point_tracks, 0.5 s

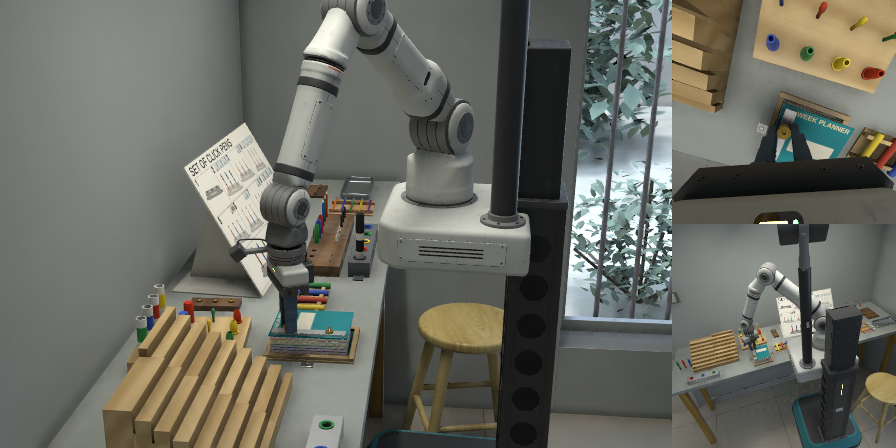R -85 178 1618, 1 95 32, -32 -30 90, 19. Base. Camera 1531, 0 -95 -32
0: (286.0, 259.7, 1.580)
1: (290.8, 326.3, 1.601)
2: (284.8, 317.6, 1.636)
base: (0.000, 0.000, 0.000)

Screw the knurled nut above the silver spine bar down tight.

0: (284.6, 259.7, 1.580)
1: (282.1, 323.7, 1.612)
2: (290.2, 320.1, 1.626)
